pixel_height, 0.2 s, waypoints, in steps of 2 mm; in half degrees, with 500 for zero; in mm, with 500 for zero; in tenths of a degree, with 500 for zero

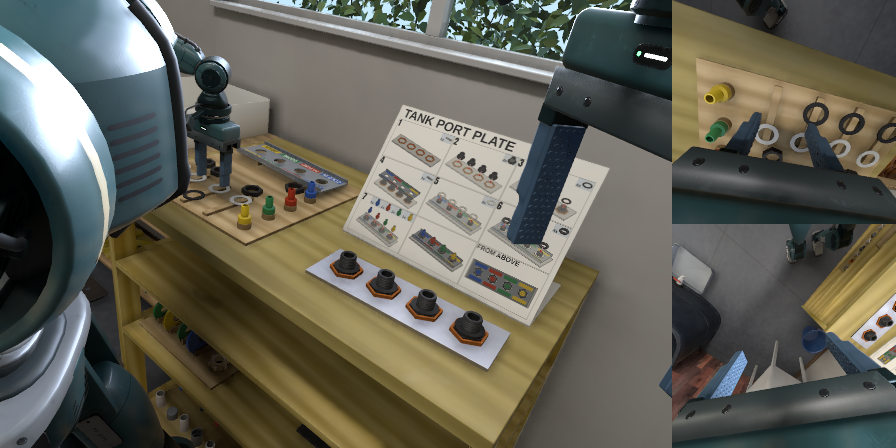R 148 116 193, 0 100 0, -21 0 98, 110. L -209 397 913, 0 100 1, -81 0 59, 62. Base. Camera 1341, 6 46 88, 99 -13 0

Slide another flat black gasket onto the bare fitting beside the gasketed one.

R595281613 L197175462500500501500 B500500500
